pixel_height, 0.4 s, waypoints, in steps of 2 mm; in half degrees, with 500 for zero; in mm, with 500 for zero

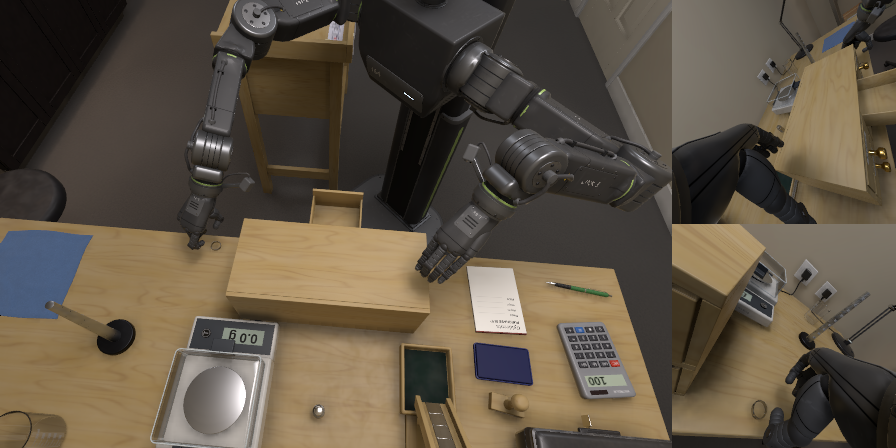R -259 711 380, 0 100 0, -49 0 -87, 20, tips 13 16 91, 14 62 92, 5 36 63, -8 34 55, -18 33 50. L 194 560 276, 0 100 0, 76 0 65, 81, tips 13 10 103, 18 -89 104, 3 -90 105, -11 -90 102, -24 -88 86. Camera 1646, 2 86 50, 100 -2 0

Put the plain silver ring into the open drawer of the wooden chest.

R215247438500500499501t500500500i500500500m500500500r500500500l500500500 L440250543500500500500
